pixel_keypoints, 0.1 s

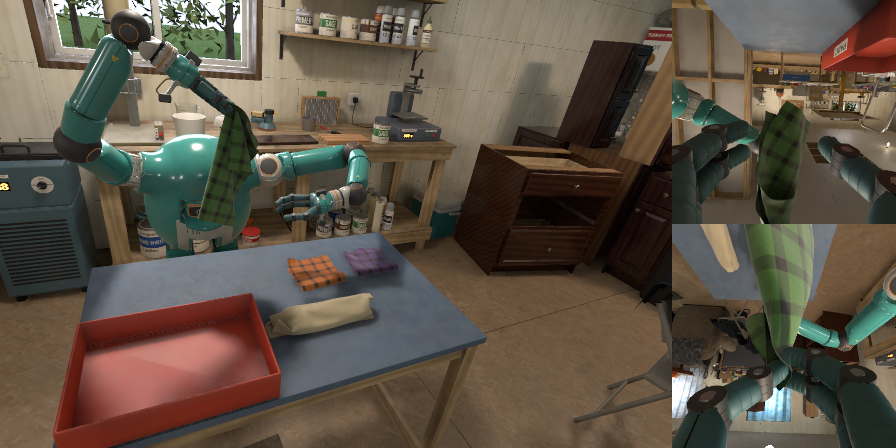R -259 -277 879, 65 48 59, -44 -39 81, 0, tips 0 -5 142, 12 7 145, -12 6 145. L -150 -36 1076, -91 23 -35, 42 45 -78, 59, tips 0 39 145, 12 -37 146, -12 -37 147. Base. Camera 689, 11 -88 -46

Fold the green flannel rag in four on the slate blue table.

R346271500392326500390325500t500516491i500486493m500486494 L485467500452490497444471503t500500500i500500500m500500500
